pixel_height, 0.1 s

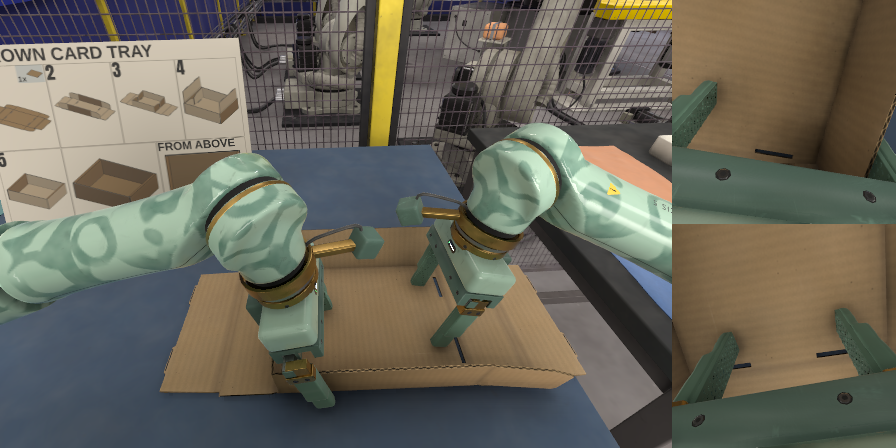R 126 366 268, -26 97 -2, -9 0 100, 85. L -16 362 209, 26 97 1, 3 1 -100, 110. Base. Head -3 40. Camera 383, 0 64 77, 100 0 0

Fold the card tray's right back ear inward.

R429306014501500500501 L322344016500500500500 B500500500
